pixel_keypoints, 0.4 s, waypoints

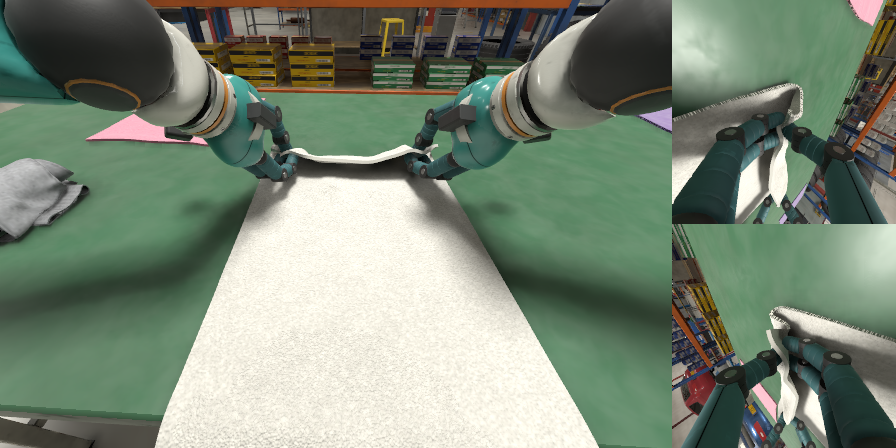R 122 -103 377, -28 1 96, 1 100 0, 0, tips 0 -6 146, 12 6 147, -12 5 147. L -75 -106 378, 27 1 96, 1 -100 1, 0, tips 0 5 145, 12 -7 148, -12 -9 143. Base. Head 0 43. Camera 1037, 0 -73 -68

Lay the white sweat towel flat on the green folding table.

R651337500t500502496i500500497m500500497 L394342499t500478487i500521489m500510496
